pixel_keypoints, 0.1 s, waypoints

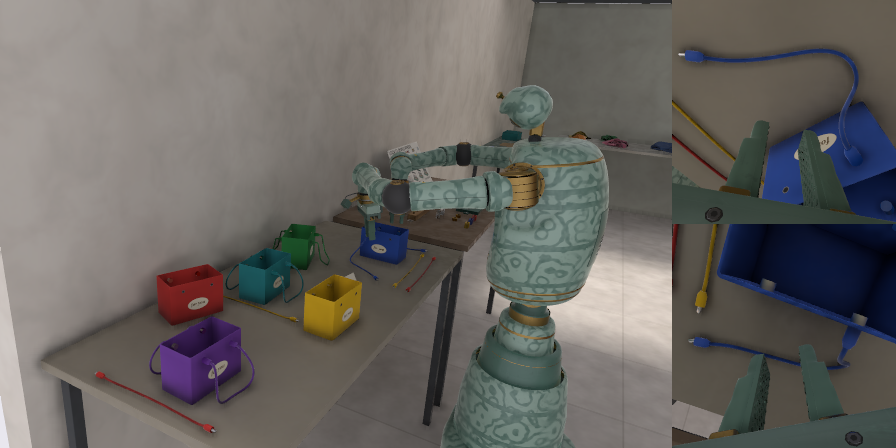R 227 -14 1902, -5 99 16, -99 -4 -10, 26. L 118 37 1736, 9 93 35, -25 -31 92, 26. Base. Camera 688, 6 -95 -31

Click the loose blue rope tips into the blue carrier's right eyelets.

R568450502573497506562499498 L532473489535520485534527484 B500500500
